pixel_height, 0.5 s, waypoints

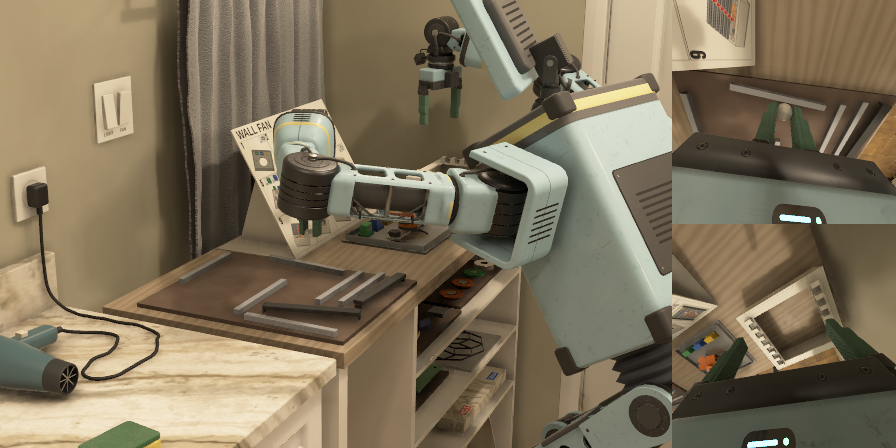R 256 493 2605, 0 100 0, 69 0 72, 110. L -50 616 2050, 1 100 0, 85 0 -52, 20. Base. Camera 706, 0 28 96, 100 0 0

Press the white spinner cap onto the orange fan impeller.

R438115214500500500500 L370202103500500500480
